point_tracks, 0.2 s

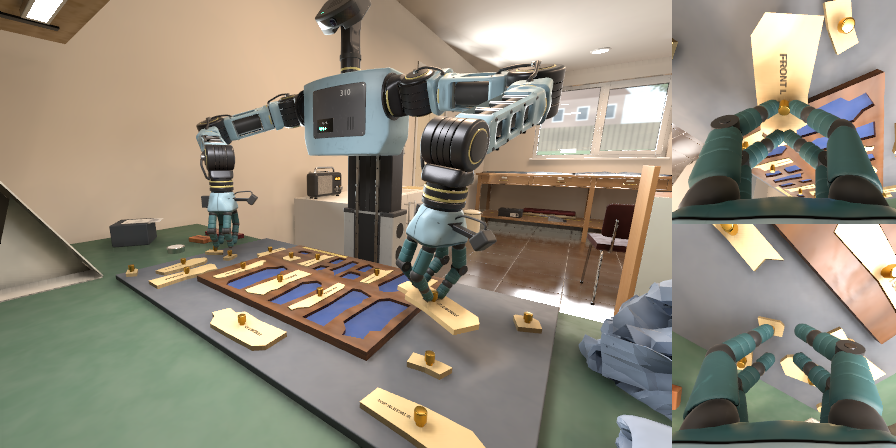R -300 46 826, 0 98 20, 5 20 -98, 21, tips 18 -18 131, 19 19 131, -19 18 131, -19 -18 131. L 145 98 484, -6 93 35, -92 8 -38, 7, tips 19 12 130, 19 -12 131, -19 -6 128, -19 6 128. Base. Camera 281, 0 -98 -20
0: (221.4, 195.7, 0.802)
1: (226.9, 237.9, 0.846)
2: (222.2, 241.7, 0.806)
3: (0.018, -0.018, 0.131)
4: (0.019, 0.019, 0.131)
5: (-0.019, 0.018, 0.131)
6: (-0.019, -0.018, 0.131)
10: (439.6, 213.5, 0.442)
11: (418.9, 286.2, 0.479)
12: (432.8, 283.4, 0.489)
13: (0.019, 0.012, 0.130)
14: (0.019, -0.012, 0.131)
15: (-0.019, -0.006, 0.128)
16: (-0.019, 0.006, 0.128)
base: (0.000, 0.000, 0.000)

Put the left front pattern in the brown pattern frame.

0: (217.5, 199.7, 0.820)
1: (222.1, 240.7, 0.864)
2: (219.7, 244.6, 0.825)
4: (0.019, 0.018, 0.131)
5: (-0.019, 0.018, 0.130)
6: (-0.019, -0.019, 0.131)
10: (425.2, 212.5, 0.449)
11: (405.5, 286.3, 0.477)
12: (410.9, 282.3, 0.493)
13: (0.019, 0.003, 0.126)
14: (0.019, 0.004, 0.124)
15: (-0.019, 0.002, 0.124)
16: (-0.019, -0.003, 0.124)
